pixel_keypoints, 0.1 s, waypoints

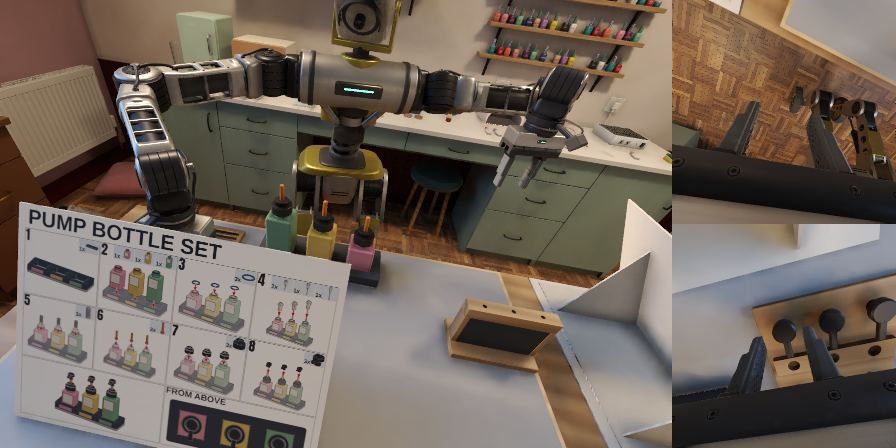R -284 85 583, -11 78 62, -98 -18 5, 40. L 406 -99 700, -11 78 62, -99 -6 -10, 52. Base. Camera 533, 11 -78 -62

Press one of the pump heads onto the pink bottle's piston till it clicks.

R340491500368568500338559500 L700360500 B500500500
